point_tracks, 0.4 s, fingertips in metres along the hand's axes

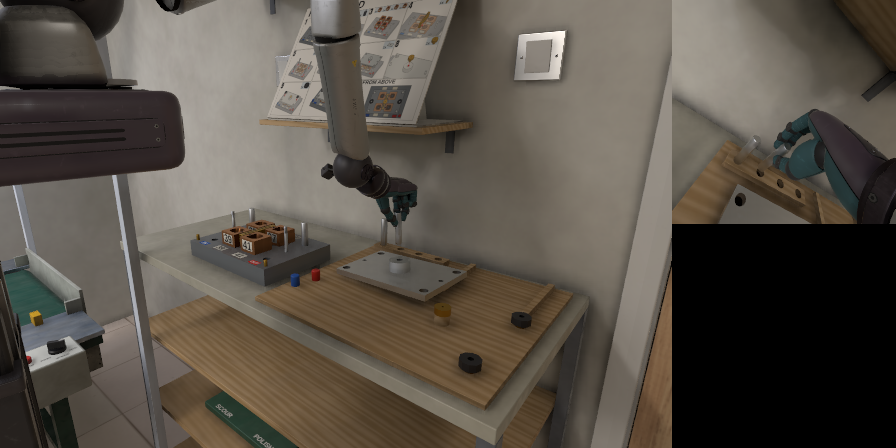R 144 -15 1001, 27 78 56, 59 -59 54, 8, tips 15 34 124, 24 56 125, 7 57 125, -10 43 56, -22 41 51. Base. Camera 380, -1 -96 -29
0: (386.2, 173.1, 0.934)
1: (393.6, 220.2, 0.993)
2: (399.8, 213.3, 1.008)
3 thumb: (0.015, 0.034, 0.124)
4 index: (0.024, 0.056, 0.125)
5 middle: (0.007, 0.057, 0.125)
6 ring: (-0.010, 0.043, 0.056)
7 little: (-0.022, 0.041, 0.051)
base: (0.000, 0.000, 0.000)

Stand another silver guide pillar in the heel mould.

0: (342.0, 157.7, 0.930)
1: (348.3, 206.2, 0.990)
2: (351.7, 201.5, 1.004)
3 thumb: (0.016, 0.053, 0.117)
4 index: (0.022, 0.048, 0.122)
5 middle: (0.006, 0.048, 0.121)
6 ring: (-0.011, 0.042, 0.056)
7 little: (-0.022, 0.041, 0.050)
